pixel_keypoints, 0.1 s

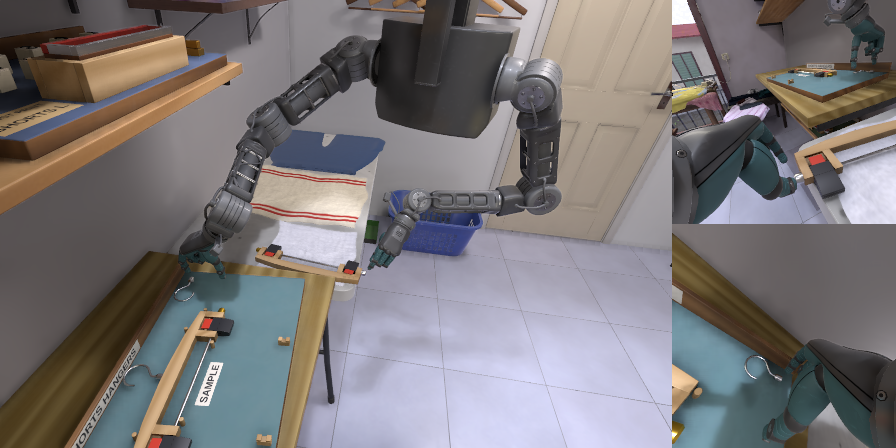R -329 119 928, 1 76 65, -98 -13 16, 54, tips 15 0 125, 15 93 125, 7 44 74, -10 40 66. L 107 114 1101, -48 72 50, 24 -44 87, 13, tips 15 -27 125, 15 -67 126, 7 -43 74, -10 -40 66. Base. Camera 1500, 4 -83 -56

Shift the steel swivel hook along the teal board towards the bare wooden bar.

R356517501383574500354566501t500500500m500500500r500501499 L557513500t500501500i500500500m500500500r500500500 B500500500
